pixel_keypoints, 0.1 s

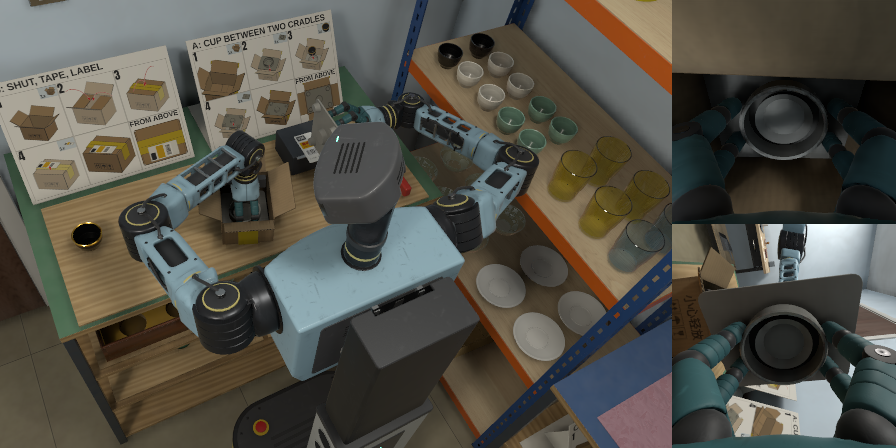R -11 -210 1418, -87 32 -37, 7 -66 -75, 65, tips 19 -41 131, 19 41 131, -19 40 131, -19 -41 131. L -228 -36 1523, -12 59 80, -19 -81 56, 76, tips 19 46 131, 19 -46 131, -19 -46 131, -19 46 131. Base. Camera 1278, 12 -58 -80

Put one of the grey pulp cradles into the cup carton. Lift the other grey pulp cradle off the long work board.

R538345500493382496496347504t500506500i500491500m500492500r500508500 L409427494407449496411498493t500500500i500500500m500500500r500501500 B500500500
